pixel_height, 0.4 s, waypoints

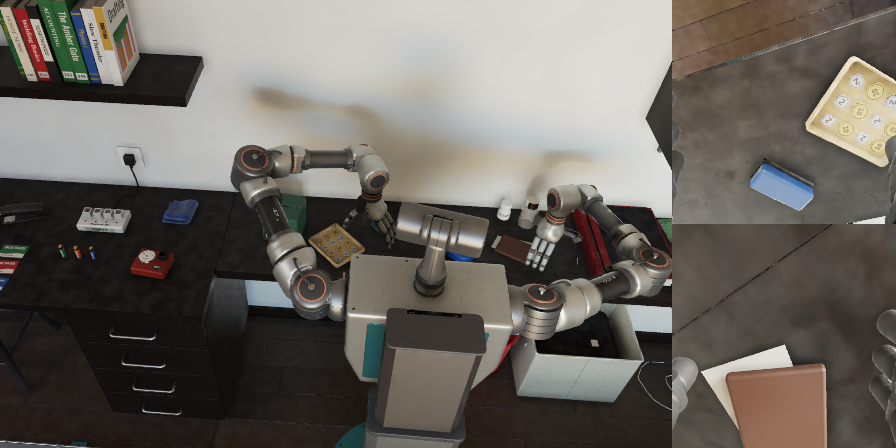R 696 1425 1301, -1 100 -1, -54 -1 -84, 113, tips 0 -66 145, 23 65 147, 0 64 147, -23 65 147. L 125 1292 1248, 1 100 0, -90 1 44, 126, tips 0 76 145, 23 -74 146, 0 -74 146, -23 -74 146. Base. Camera 1476, 1 71 70, 100 -2 0

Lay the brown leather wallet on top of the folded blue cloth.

R520243045500497500501t500500500i500501500m500501500r500500500 L368231183t500500500i500500500m500500500r500500500 B500500500
